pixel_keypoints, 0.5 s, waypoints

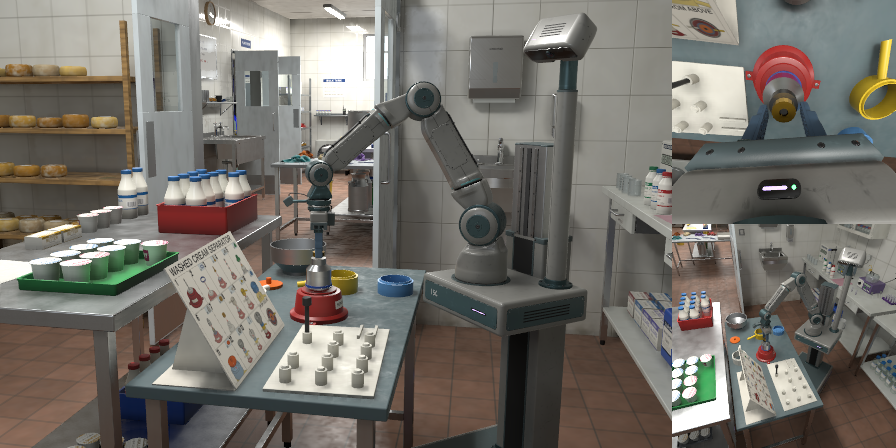R -49 78 1888, -1 98 19, -2 -19 98, 46. Base. Camera 609, 0 -98 -18

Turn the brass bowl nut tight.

R482478500492541509472537490 B500500500
